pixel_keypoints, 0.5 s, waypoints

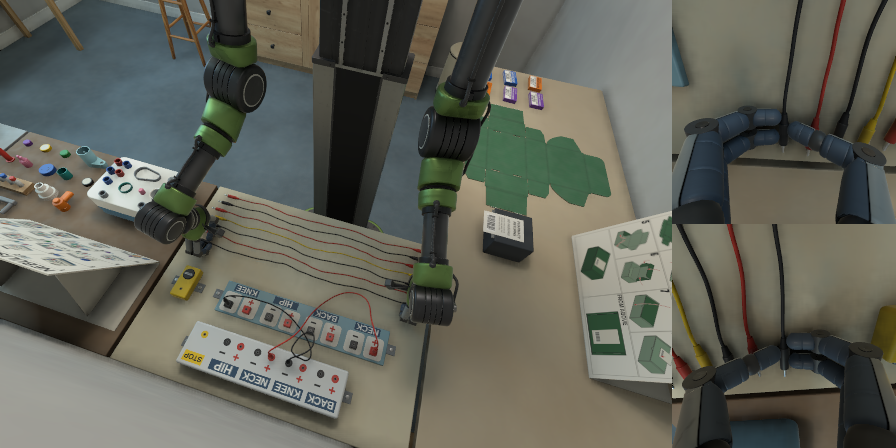R -368 56 894, -5 52 85, -30 81 -51, 6, tips 0 -12 127, 12 11 129, -12 11 129. L 193 219 834, -6 52 85, 30 -80 51, 6, tips 0 12 126, 12 -11 129, -12 -11 129. Base. Camera 810, 6 -52 -85

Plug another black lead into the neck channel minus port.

R360497509375526506372533511t500502500i500498500m500497500 L582598511570612512568629507t500504503i500503501m500499501 B500500500
